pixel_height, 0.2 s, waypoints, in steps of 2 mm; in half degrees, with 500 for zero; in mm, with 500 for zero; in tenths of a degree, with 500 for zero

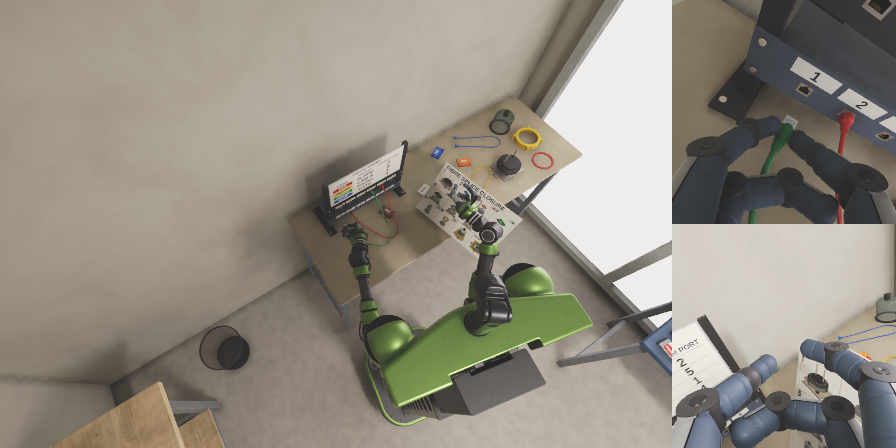R 460 1316 812, -7 15 99, 97 24 3, 0, tips 0 -14 147, 12 22 147, -12 -22 98. L -15 1628 785, -43 58 70, 65 -34 68, 0, tips 0 12 147, 12 -11 149, -12 22 97. Base. Camera 2552, -4 89 45, 100 5 0

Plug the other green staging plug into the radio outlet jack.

R459187618t500500500i500501500m500500499 L348226463485506506500t500489496i500516494m500500500
